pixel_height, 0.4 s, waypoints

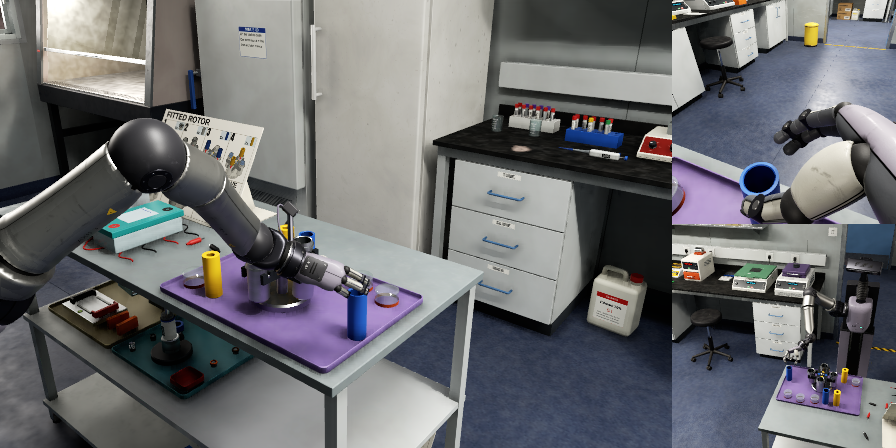R 24 498 945, 46 64 61, 80 1 -61, 50, tips 13 8 105, 20 71 105, 5 70 105, -8 34 56. Base. Camera 627, 0 38 93, 100 0 0

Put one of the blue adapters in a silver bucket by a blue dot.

R355294094500500500485t500506500i500489500m500493500r500499499 B500500500
